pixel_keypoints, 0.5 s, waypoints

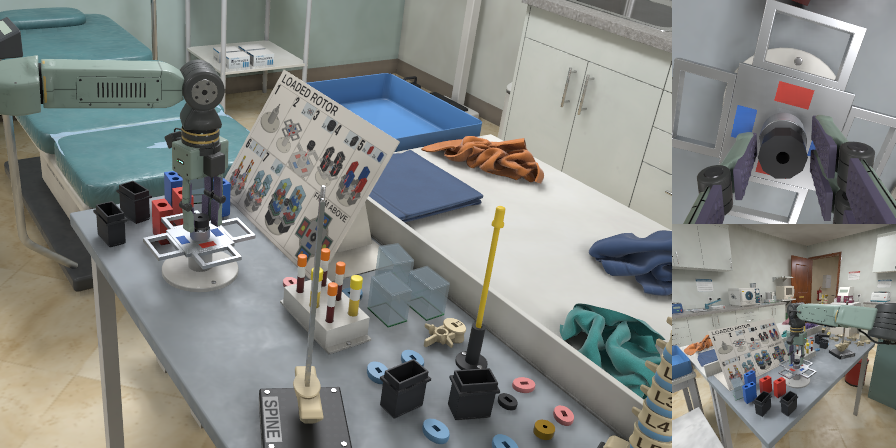R -242 -12 1392, -8 87 48, 67 -31 68, 39. Base. Camera 788, 8 -87 -48

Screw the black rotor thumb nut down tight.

R365397500362496502367481498
